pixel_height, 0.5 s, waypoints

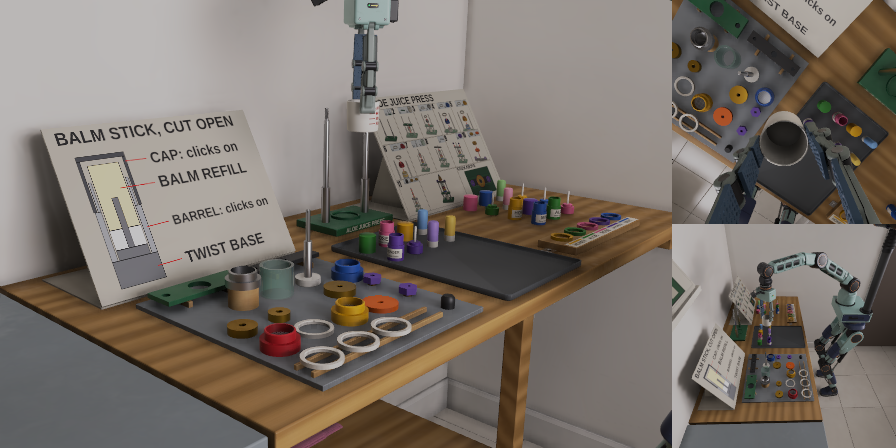R 49 130 1311, -1 100 -1, -18 1 98, 54. Base. Camera 441, 0 26 97, 100 -1 0

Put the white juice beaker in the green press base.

R382076341501505499494 B501500500
